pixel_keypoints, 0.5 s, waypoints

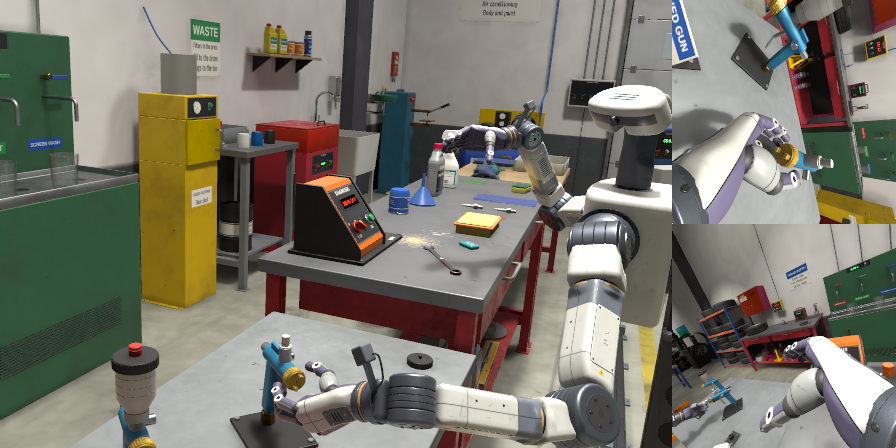R 339 -188 1632, -48 58 -66, -87 -43 25, 96, tips 15 -12 123, 21 106 124, 4 106 125, -13 107 122, -28 104 102. L -66 257 1052, -45 -24 86, 78 -58 24, 46, tips 15 -16 124, 24 -77 125, 6 -77 125, -10 -40 66, -21 -39 59. Base. Camera 654, 5 -97 -24

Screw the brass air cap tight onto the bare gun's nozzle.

R646356500 L490785500459712487459749513t500491500i500508500m500508500l501500500
